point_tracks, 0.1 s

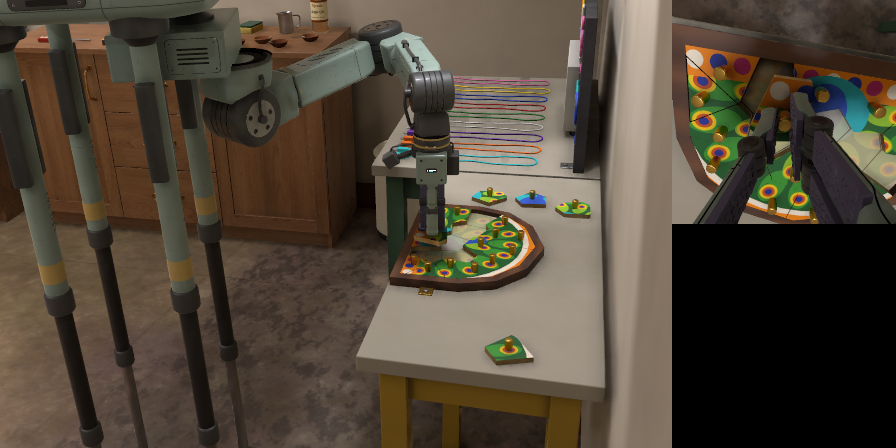R 174 -2 1426, 6 89 44, 12 -45 89, 10. Base. Camera 707, -5 -90 -44
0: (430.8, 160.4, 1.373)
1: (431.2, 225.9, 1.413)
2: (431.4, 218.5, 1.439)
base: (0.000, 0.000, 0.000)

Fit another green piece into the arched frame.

0: (427.1, 169.5, 1.368)
1: (426.9, 233.9, 1.412)
2: (427.2, 228.9, 1.429)
